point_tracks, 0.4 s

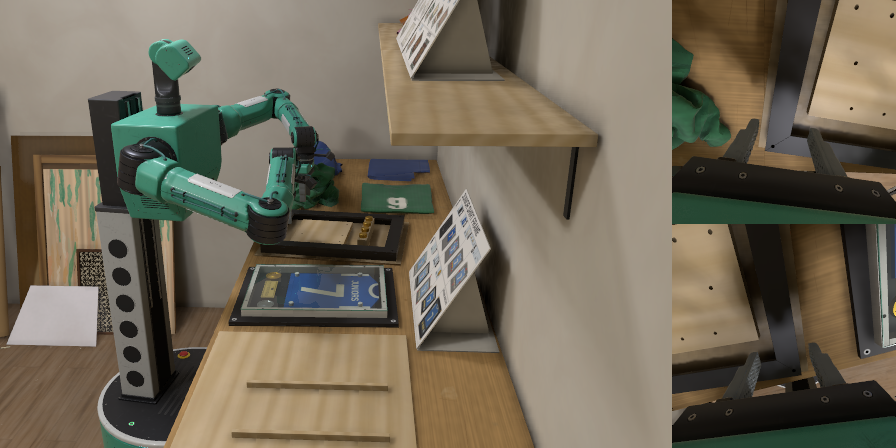R -157 0 2023, 0 93 36, -17 36 -92, 62. L -109 -102 2287, 0 94 35, -17 35 -92, 62. Base. Camera 831, -1 -93 -36
0: (283.3, 186.3, 1.980)
1: (287.6, 218.4, 2.061)
2: (281.2, 227.7, 1.986)
10: (303.5, 161.0, 2.244)
11: (301.6, 197.7, 2.249)
12: (306.6, 190.5, 2.325)
base: (0.000, 0.000, 0.000)

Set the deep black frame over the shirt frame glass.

0: (289.3, 188.3, 1.979)
1: (293.3, 220.4, 2.059)
2: (287.2, 229.8, 1.984)
10: (308.7, 162.8, 2.245)
11: (306.7, 199.5, 2.249)
12: (311.7, 192.3, 2.325)
